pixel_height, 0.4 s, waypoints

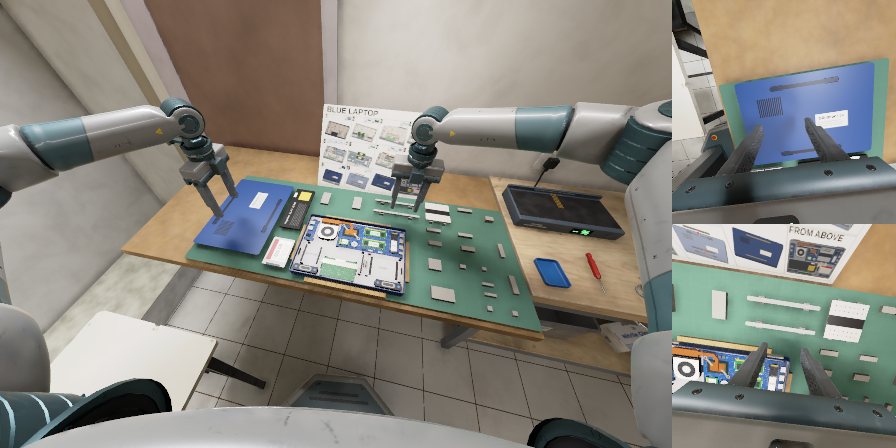R 219 505 511, -1 100 0, 98 1 -21, 61. L -339 482 499, 0 100 0, 22 0 98, 76. Base. Camera 601, 0 76 65, 100 0 0

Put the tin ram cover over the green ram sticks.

R433198093501500499529 L225202119500500500500 B500500500
